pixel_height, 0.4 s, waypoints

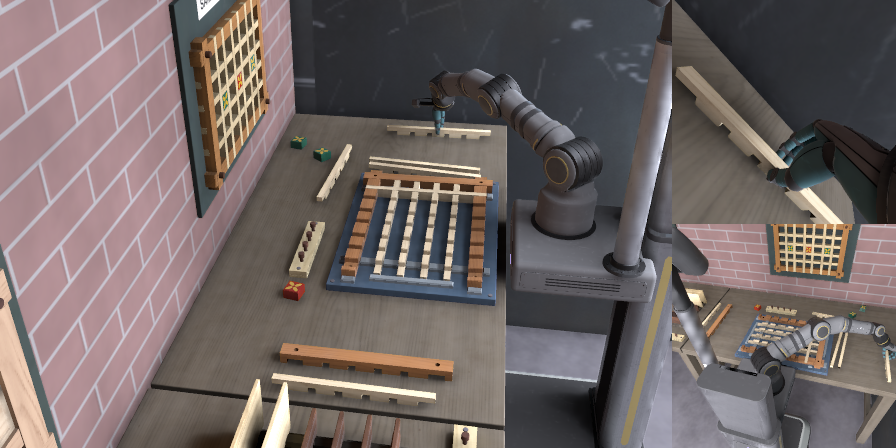R 286 1068 2194, 0 100 0, 17 0 99, 12, tips 12 27 105, 18 52 105, 3 52 105. Base. Camera 1072, -1 54 84, 100 2 0

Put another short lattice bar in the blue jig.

R437125015500500500496t500503499i500499499m500499499
